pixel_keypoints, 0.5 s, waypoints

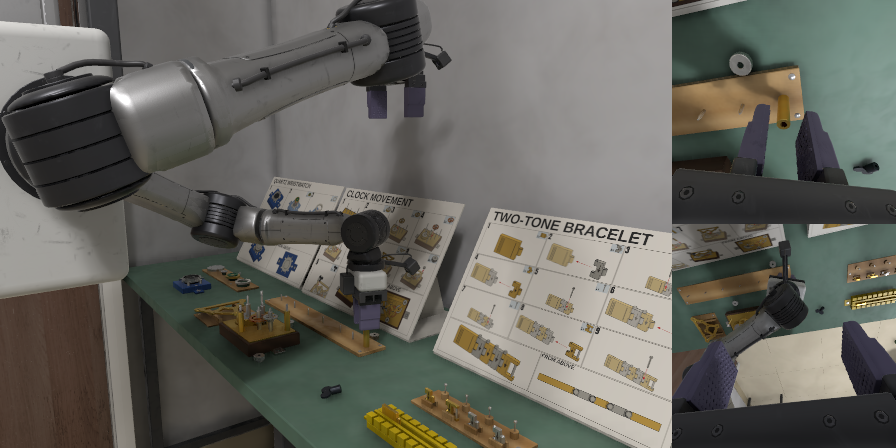R 108 -207 1000, 2 98 17, 54 14 -83, 94. L 58 183 1040, 2 98 17, 23 17 -96, 27. Base. Camera 424, -2 -98 -17

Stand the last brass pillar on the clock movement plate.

R558230500 L529563503531656516528650491 B500500500
